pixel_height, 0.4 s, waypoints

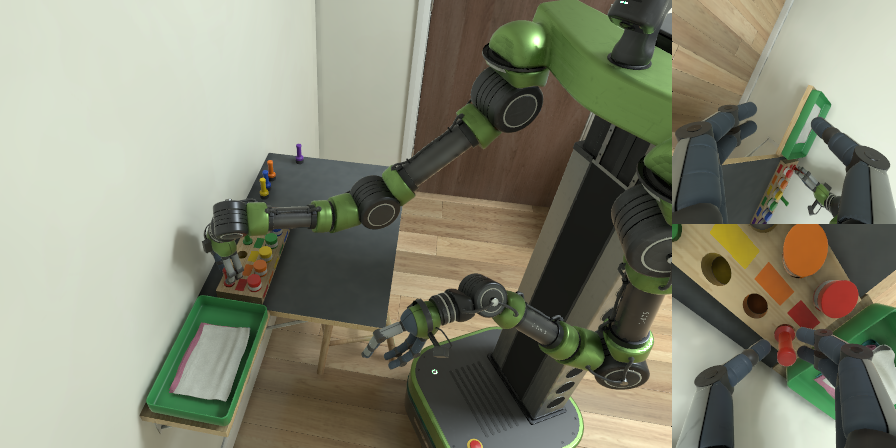R -281 978 847, 0 100 -5, 66 -3 -75, 28, tips 0 -24 146, 12 22 147, -12 22 147. L 92 883 544, -67 71 -23, -67 -71 -23, 60, tips 0 39 145, 12 -38 146, -12 -38 147. Base. Camera 1045, 0 69 72, 100 0 0

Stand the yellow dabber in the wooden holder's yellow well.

R225263100t500500500i500500500m500500500 L380354162500500500501t500500500i500500500m500500500 B500500500
